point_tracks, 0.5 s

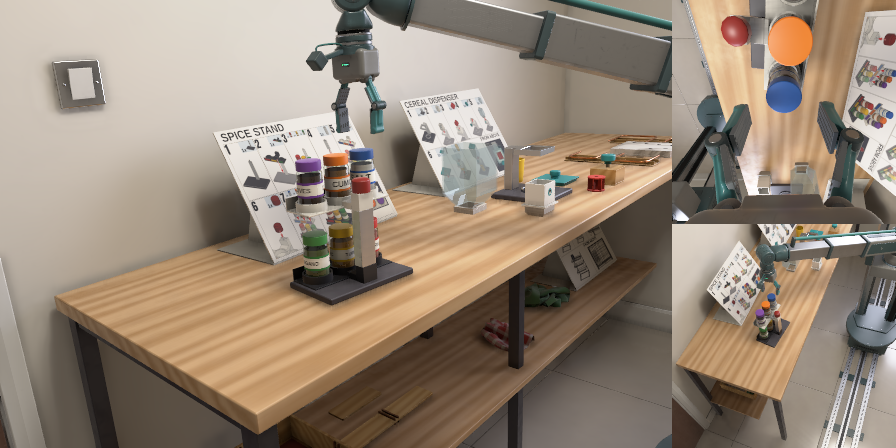R 42 -173 1043, 7 96 26, -73 -13 67, 68. Base. Camera 391, -7 -96 -27
0: (354.1, 56.9, 1.012)
1: (377.7, 126.7, 1.014)
2: (340.4, 126.0, 1.073)
base: (0.000, 0.000, 0.000)

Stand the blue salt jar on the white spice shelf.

0: (352.3, 28.6, 0.999)
1: (378.8, 99.3, 0.997)
2: (336.3, 100.3, 1.064)
